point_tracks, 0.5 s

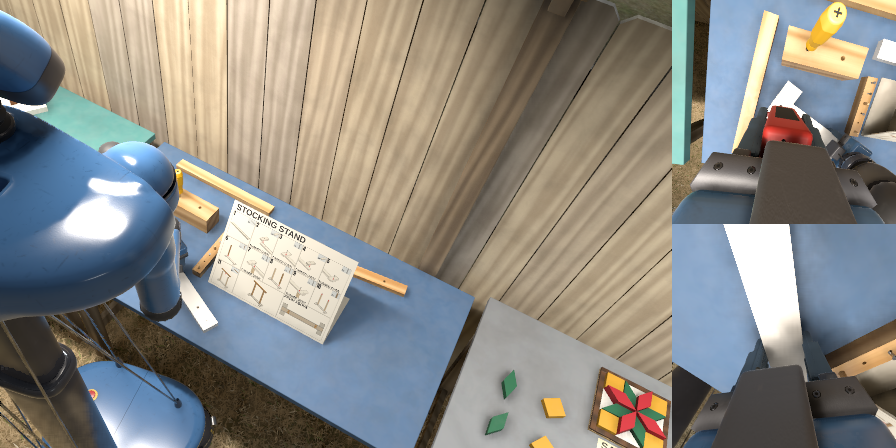R -524 149 1765, -16 62 77, 78 -40 48, 49. L -609 -99 1702, -1 39 92, 89 43 -17, 46. Base. Camera 1544, 15 -62 -77
0: (168.7, 247.6, 1.673)
1: (161.6, 274.2, 1.749)
2: (181.3, 264.7, 1.782)
10: (124.9, 172.4, 1.592)
11: (147.0, 195.3, 1.697)
12: (129.3, 186.4, 1.708)
base: (0.000, 0.000, 0.000)

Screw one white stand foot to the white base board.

0: (168.8, 247.4, 1.673)
1: (163.2, 273.3, 1.751)
2: (180.1, 265.1, 1.779)
10: (124.9, 174.4, 1.598)
11: (145.6, 196.8, 1.703)
12: (130.6, 189.2, 1.713)
